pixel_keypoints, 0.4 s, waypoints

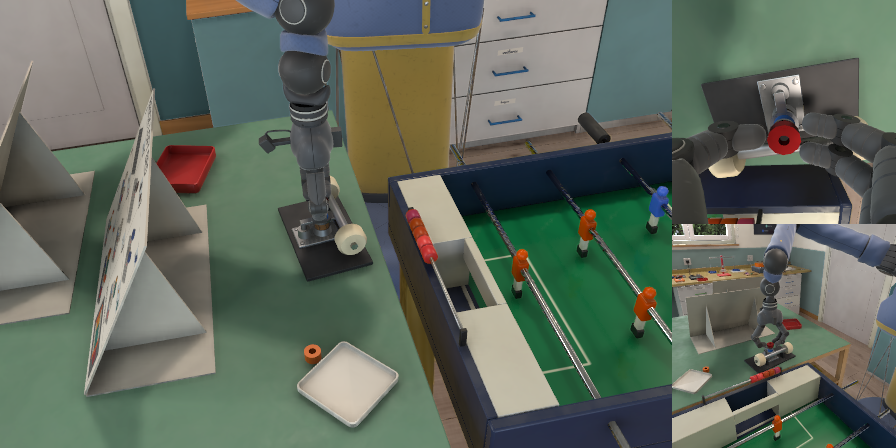R -31 -32 1210, 6 77 63, -8 -63 78, 32, tips 0 -28 158, 15 26 160, -15 26 160. Base. Camera 1576, -6 -77 -64

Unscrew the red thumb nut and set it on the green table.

R476386501472481507490461495t500500500i500500500m500500500 B500500500
